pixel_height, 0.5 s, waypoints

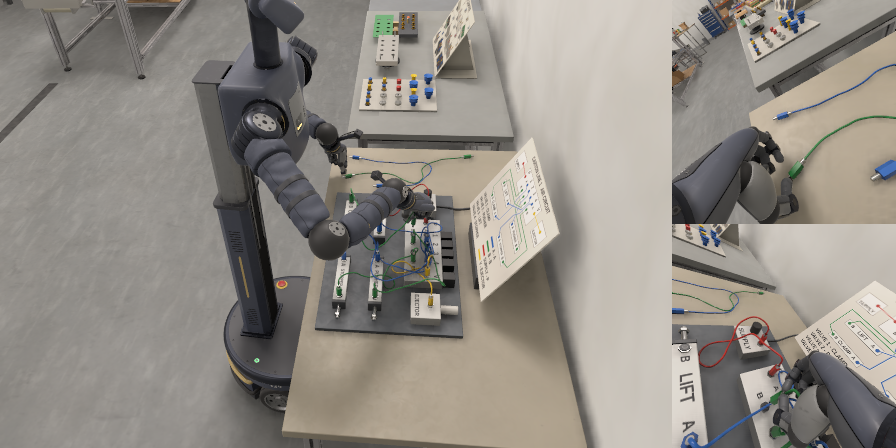R 192 1143 1309, -1 99 12, 82 -6 57, 0, tips 18 37 105, 19 56 107, 6 45 63, -10 43 56, -22 42 51. L -18 1217 1673, 17 97 -17, -7 -16 -99, 13, tips 17 -27 107, 18 -66 108, 7 -43 74, -10 -41 66, -22 -39 59. Base. Camera 1250, -3 66 75, 100 4 0

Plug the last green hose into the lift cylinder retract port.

R414219106500500500501t501505498i501495497m500500500r500500500l501500500 L344171028499499501501t501500499m500500500r500500500l500500500 B500500500
